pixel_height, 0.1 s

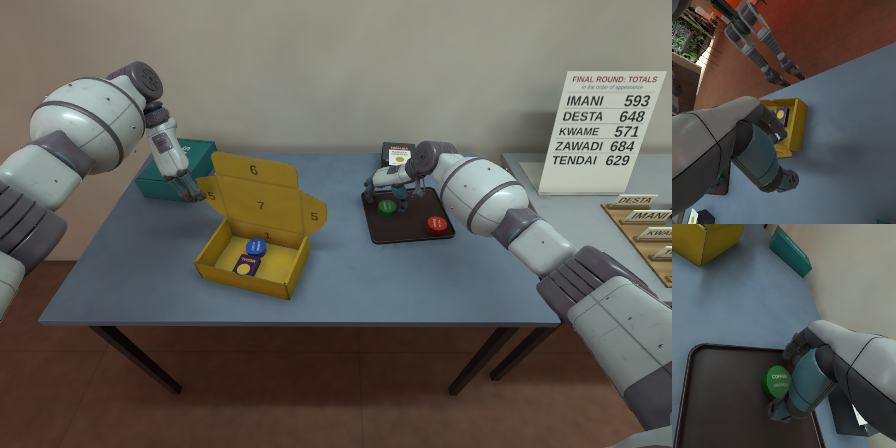R 161 707 754, 9 98 15, -87 1 50, 82, tips 21 6 153, 30 109 154, 5 109 155. L -385 554 661, 8 95 30, -47 -23 85, 64, tips 21 -16 153, 30 -101 155, 6 -100 155. Base. Head -10 47. Camera 750, 0 73 68, 100 0 0

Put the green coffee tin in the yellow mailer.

R385205027500500500501t500500500i500500500m500500500 L190183195500500500501t500500500i500500500m500501500 B500500500
